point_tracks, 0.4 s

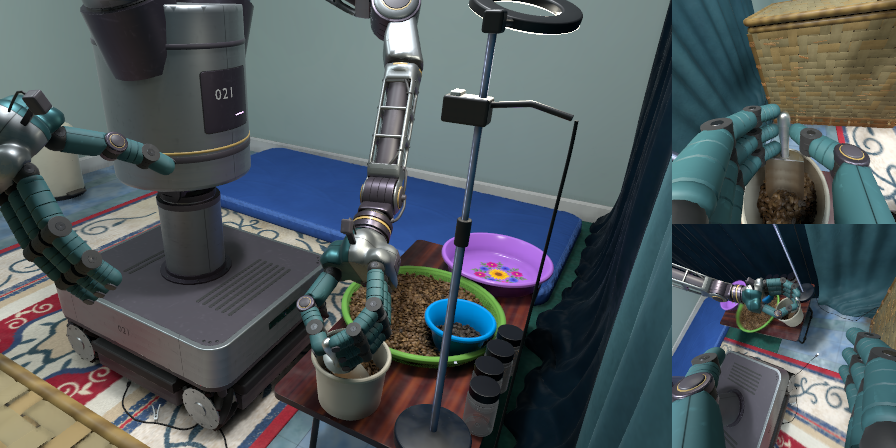R -310 -11 727, 70 54 47, -16 76 -63, 202, tips 0 -119 232, 37 116 235, 0 116 235, -37 116 235. L -3 207 839, -29 77 -57, -92 -7 38, 15, tips 0 23 230, 37 -18 234, 0 -21 234, -37 -17 234. Camera 724, 2 -90 -43
0: (48.9, 167.6, 0.670)
1: (156.3, 164.5, 0.797)
2: (92.0, 277.0, 0.657)
3: (0.000, -0.119, 0.232)
4: (0.037, 0.116, 0.235)
5: (0.000, 0.116, 0.235)
6: (-0.037, 0.116, 0.235)
10: (351.9, 284.8, 0.908)
11: (323.7, 341.6, 0.846)
12: (342.4, 344.9, 0.832)
13: (0.000, 0.023, 0.230)
14: (0.037, -0.018, 0.234)
15: (0.000, -0.021, 0.234)
16: (-0.037, -0.017, 0.234)

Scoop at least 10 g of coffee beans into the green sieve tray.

0: (48.8, 167.5, 0.670)
1: (156.3, 164.5, 0.797)
2: (91.8, 276.9, 0.657)
10: (346.4, 282.5, 0.879)
11: (323.5, 346.3, 0.831)
12: (334.2, 348.4, 0.823)
13: (0.000, 0.004, 0.222)
14: (0.037, -0.009, 0.230)
15: (0.000, -0.010, 0.231)
16: (-0.037, -0.008, 0.230)
